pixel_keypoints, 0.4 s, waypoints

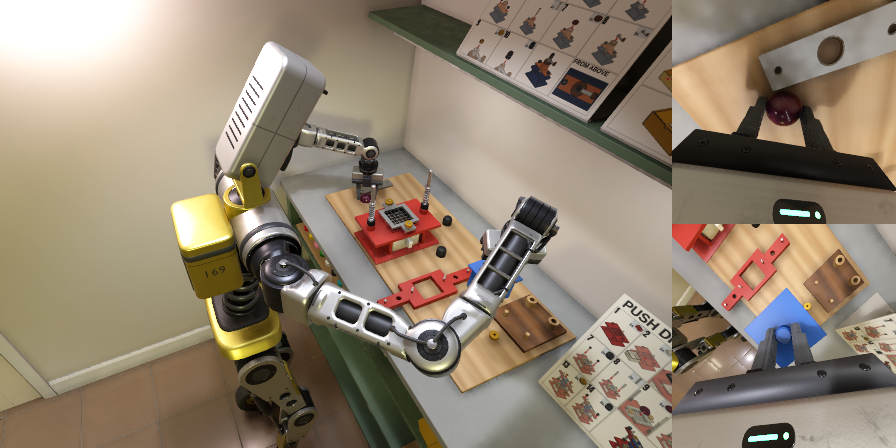R 353 94 908, 3 51 86, 99 8 -8, 21. L 115 -103 1569, 0 75 66, 99 8 -9, 48. Base. Camera 987, 0 -75 -66

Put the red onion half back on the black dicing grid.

R678524501652561500667563501 L531415495537456496522454495 B500500500
